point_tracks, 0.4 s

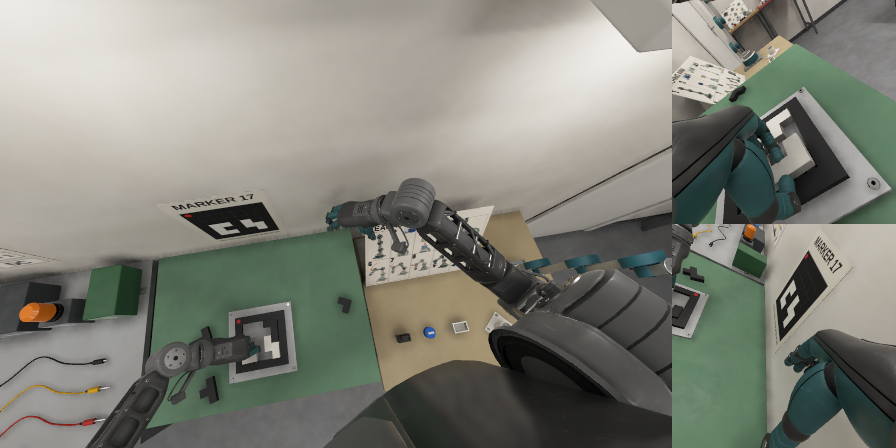R 41 20 650, 0 37 93, -96 -24 10, 96, tips 15 -12 123, 21 106 124, 4 106 125, -13 107 122. L -270 379 736, 3 36 93, -98 18 -4, 8, tips 18 -30 107, 18 -62 108, 6 -44 64, -10 -42 57. Base. Head -34 69. Camera 840, 0 -36 -93
0: (353.5, 212.2, 0.539)
1: (371.7, 236.0, 0.645)
2: (329.4, 225.2, 0.656)
3: (0.015, -0.012, 0.123)
4: (0.021, 0.106, 0.124)
5: (0.004, 0.106, 0.125)
6: (-0.013, 0.107, 0.122)
10: (228.2, 354.2, 0.625)
11: (240.8, 349.7, 0.736)
12: (250.1, 347.9, 0.737)
13: (0.018, -0.030, 0.107)
14: (0.018, -0.062, 0.108)
15: (0.006, -0.044, 0.064)
16: (-0.010, -0.042, 0.057)
base: (0.000, 0.000, 0.000)
head: (-0.600, 1.201)

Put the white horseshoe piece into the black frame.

10: (228.9, 354.6, 0.628)
11: (242.7, 349.8, 0.740)
12: (249.3, 348.5, 0.741)
13: (0.019, -0.034, 0.105)
14: (0.019, -0.057, 0.105)
16: (-0.010, -0.041, 0.057)
